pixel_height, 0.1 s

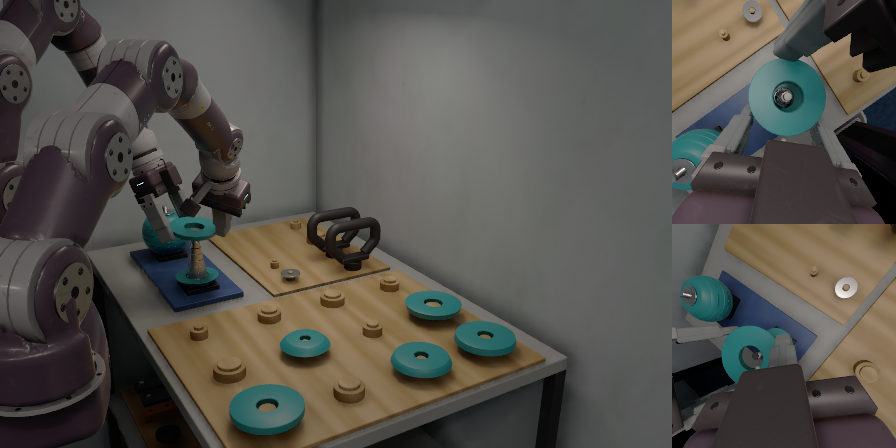R -213 437 1209, -9 87 48, 94 23 -25, 0. L -303 444 1222, 39 92 -10, -25 0 -97, 82. Base. Camera 579, 0 33 94, 100 -1 0

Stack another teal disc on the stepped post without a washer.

R221243107500500502501 L180244100500499500497 B500500500
